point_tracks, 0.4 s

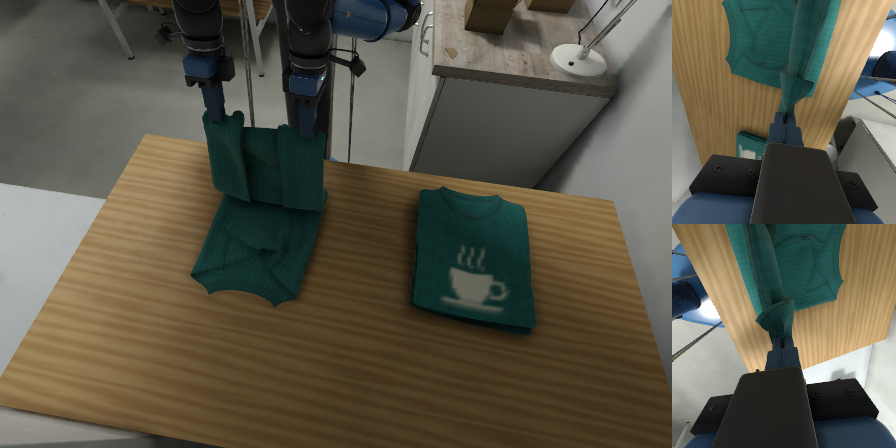R -248 -231 725, -8 69 72, -18 70 -69, 4. L -58 -194 713, -7 70 71, 17 -70 70, 5. Base. Camera 787, 3 -51 -86
0: (204.8, 51.5, 0.639)
1: (218.0, 109.1, 0.733)
2: (213.3, 114.6, 0.717)
10: (307.8, 68.6, 0.627)
11: (308.2, 125.1, 0.722)
12: (305.4, 131.2, 0.704)
base: (0.000, 0.000, 0.000)

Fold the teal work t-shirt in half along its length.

0: (212.7, 34.5, 0.654)
1: (224.2, 93.7, 0.746)
2: (220.3, 97.9, 0.732)
10: (313.2, 50.8, 0.643)
11: (312.3, 109.3, 0.735)
12: (310.1, 113.7, 0.720)
